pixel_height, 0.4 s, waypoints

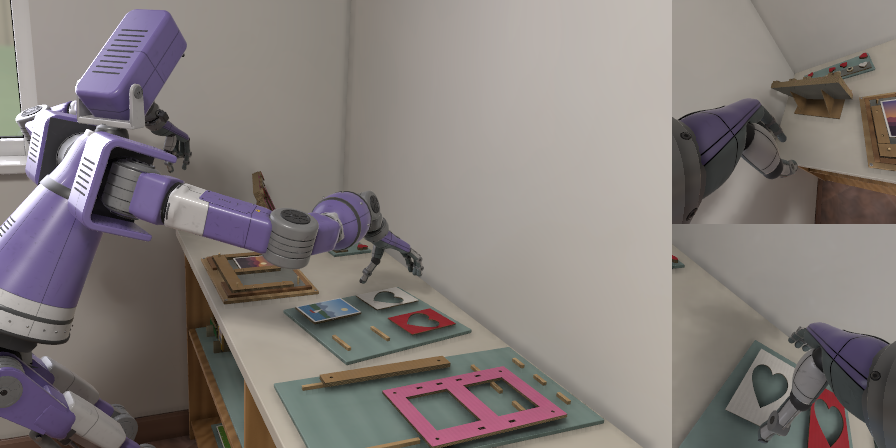R 151 585 1522, -1 100 6, 86 -2 51, 96, tips 15 -25 115, 21 119 116, 4 120 117, -12 120 113. L -436 408 1871, 0 100 0, -57 0 -82, 20, tips 15 -22 124, 15 -72 125, 7 -44 74, -10 -40 66. Base. Camera 661, 1 29 96, 100 -4 0

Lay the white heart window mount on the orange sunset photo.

R386293029500501500500t500497498i500503498m500503498r500503498 L177166252500500500499t500500500i500500500m500500499r500500499 B500500500
